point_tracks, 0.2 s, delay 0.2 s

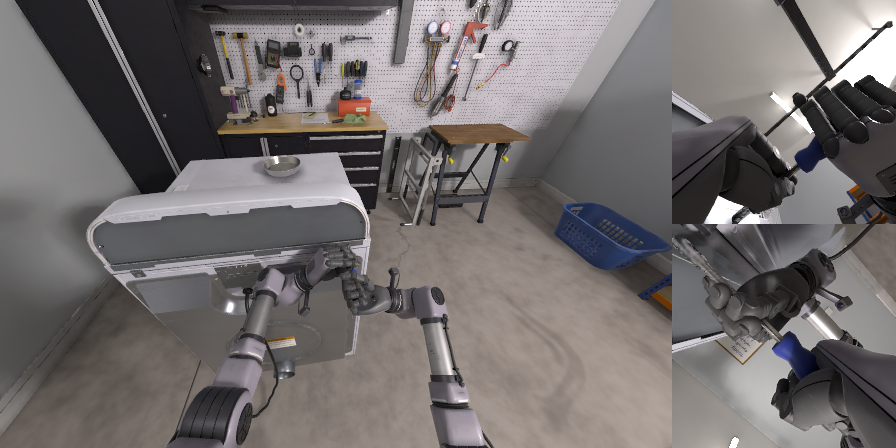R 30 120 509, -36 -62 -70, -93 31 21, 0, tips 28 64 106, 21 39 64, 5 38 65, -11 34 60, -27 35 59. L 51 110 619, 98 -10 16, -3 77 64, 0, tips 15 -45 123, 21 -51 126, 5 -46 124, -11 -51 121, -30 -54 109. Base. Head 0 40. Camera 1385, 0 -77 -64
0: (362.8, 296.3, 0.593)
1: (352.3, 274.8, 0.507)
2: (344.1, 277.1, 0.512)
3: (0.028, 0.064, 0.106)
4: (0.021, 0.039, 0.064)
5: (0.005, 0.038, 0.065)
6: (-0.011, 0.034, 0.060)
7: (-0.027, 0.035, 0.059)
10: (310.2, 268.2, 0.600)
11: (353.3, 265.1, 0.626)
12: (353.9, 260.3, 0.613)
13: (0.015, -0.045, 0.123)
14: (0.021, -0.051, 0.126)
15: (0.005, -0.046, 0.124)
16: (-0.011, -0.051, 0.121)
17: (-0.030, -0.054, 0.109)
base: (0.000, 0.000, 0.000)
head: (0.001, 0.698)

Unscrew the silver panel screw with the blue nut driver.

0: (369.1, 290.8, 0.590)
1: (343.3, 277.5, 0.510)
2: (336.7, 280.8, 0.519)
3: (0.029, 0.083, 0.089)
4: (0.022, 0.044, 0.063)
5: (0.005, 0.040, 0.057)
6: (-0.012, 0.041, 0.063)
7: (-0.028, 0.038, 0.055)
10: (307.7, 267.7, 0.601)
11: (350.8, 264.4, 0.627)
12: (351.4, 259.6, 0.614)
13: (0.022, -0.084, 0.098)
14: (0.019, -0.025, 0.112)
15: (0.005, -0.038, 0.118)
16: (-0.011, -0.046, 0.119)
